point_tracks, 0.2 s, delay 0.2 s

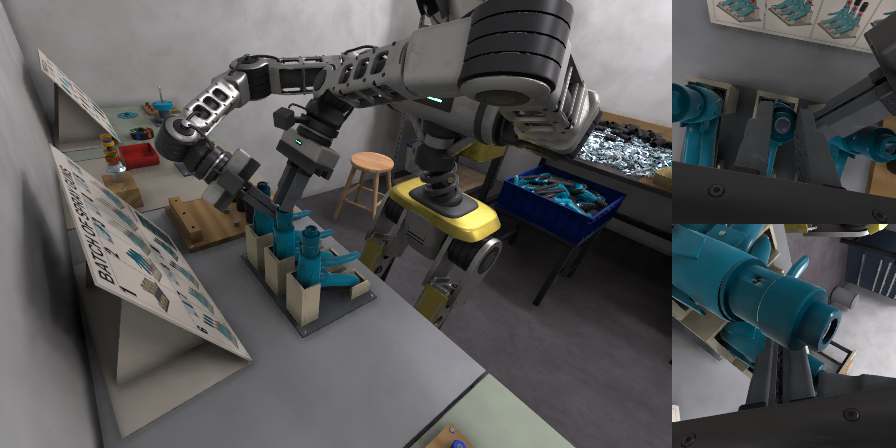R -120 -24 643, 75 59 30, 62 -78 -1, 2. L -93 -40 596, -45 86 24, -59 -49 64, 19. Base. Camera 497, 8 -83 -56
0: (219.9, 170.8, 0.606)
1: (269.5, 214.8, 0.643)
2: (276.4, 206.0, 0.642)
10: (311.9, 138.5, 0.566)
11: (277.8, 195.7, 0.608)
12: (288.5, 205.4, 0.583)
base: (0.000, 0.000, 0.000)

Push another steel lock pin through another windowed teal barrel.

0: (220.5, 171.9, 0.602)
1: (270.7, 215.7, 0.639)
2: (277.1, 207.5, 0.639)
10: (312.0, 138.4, 0.566)
11: (279.1, 196.7, 0.605)
12: (287.1, 203.9, 0.587)
